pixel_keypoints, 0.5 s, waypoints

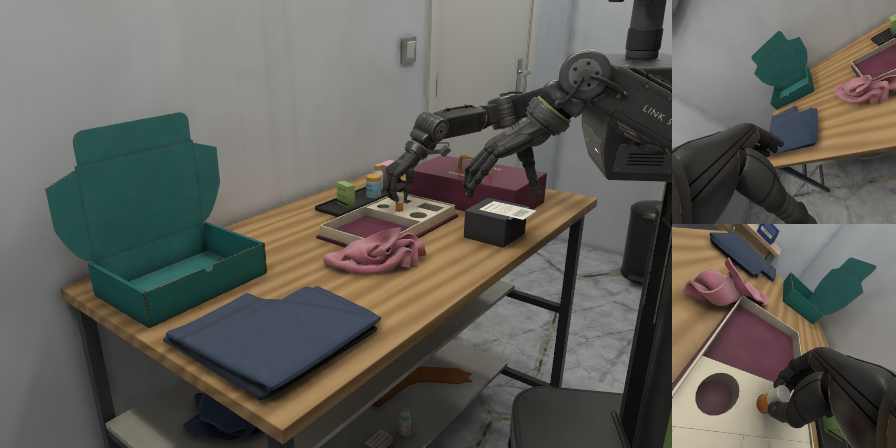R 171 -74 1561, 0 93 37, -90 16 -41, 15, tips 13 26 105, 20 54 105, 5 53 105, -8 36 47, -18 35 43. L 261 -54 911, 3 93 37, 98 5 -20, 81, tips 13 10 103, 18 -89 104, 3 -90 105, -11 -90 102, -24 -88 86. Base. Camera 1376, -3 -93 -36

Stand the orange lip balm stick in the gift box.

R564392500571456502554460498t500490500i499510500m500510500r500500502l500500501 L671332500 B500500500
